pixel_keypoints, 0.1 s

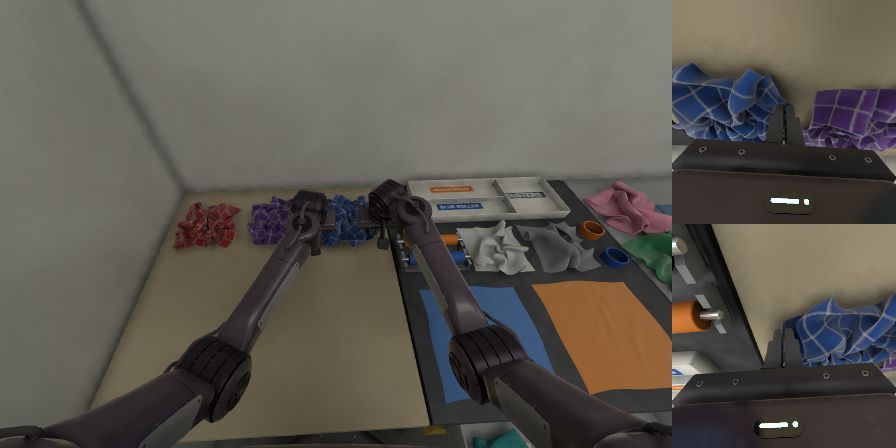R 110 19 819, -2 37 93, -100 4 -4, 2. L -56 17 821, 0 27 96, -100 0 0, 2. Base. Head 0 49. Camera 1465, 0 -66 -75

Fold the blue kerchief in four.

R545484467543506474532506474 L473489468471506474482506473 B500500500
